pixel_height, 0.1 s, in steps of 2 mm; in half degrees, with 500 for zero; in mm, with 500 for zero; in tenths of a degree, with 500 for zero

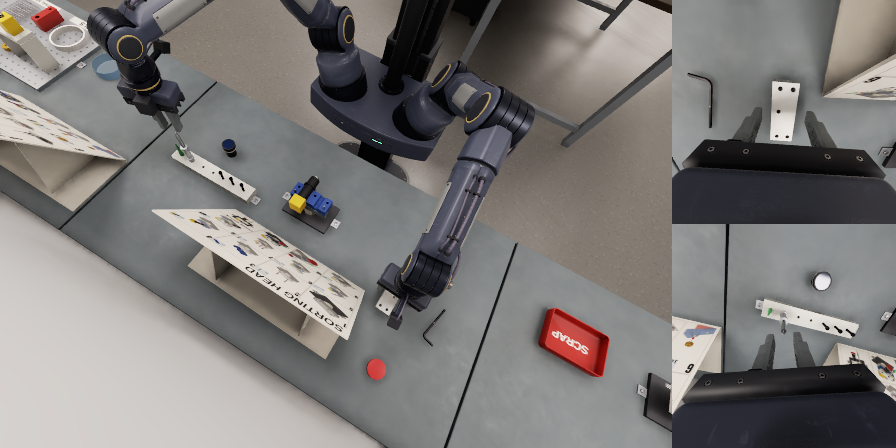R -347 621 508, 0 100 0, 98 0 -18, 26. L 208 748 131, 0 100 0, -83 0 56, 62. Base. Camera 1648, 8 92 39, 100 -9 0

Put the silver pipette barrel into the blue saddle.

R172127507 L393294450 B500500500
